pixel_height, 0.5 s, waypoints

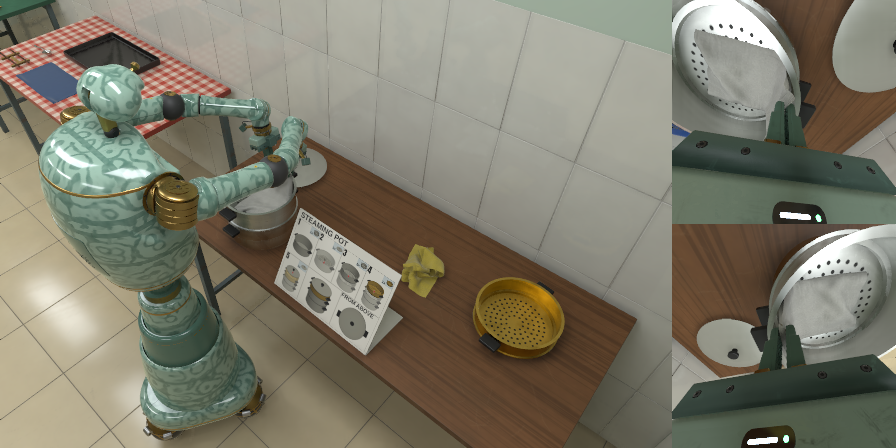R -184 1231 1445, -17 98 10, -64 -4 -77, 8. L -257 1233 1512, 13 98 -16, 63 4 77, 2. Base. Camera 1462, -1 72 69, 100 1 0

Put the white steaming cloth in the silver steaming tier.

R271192188500499500498 L253181186500498500498 B500500500
